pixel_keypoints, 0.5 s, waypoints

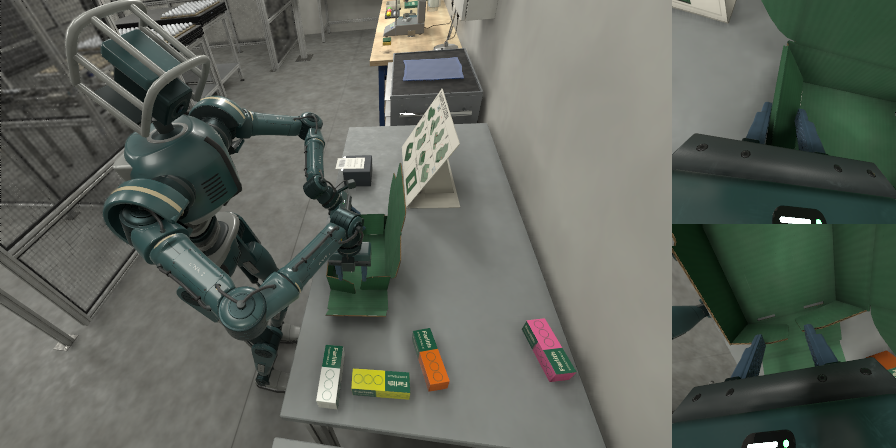R 46 146 908, 11 71 69, 99 1 -16, 56. L 87 -3 1100, 73 54 42, -11 70 -71, 34. Base. Camera 1701, -11 -71 -69

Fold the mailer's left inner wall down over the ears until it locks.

R513535505501576505531577504 L501471514524506523525493514 B500500500
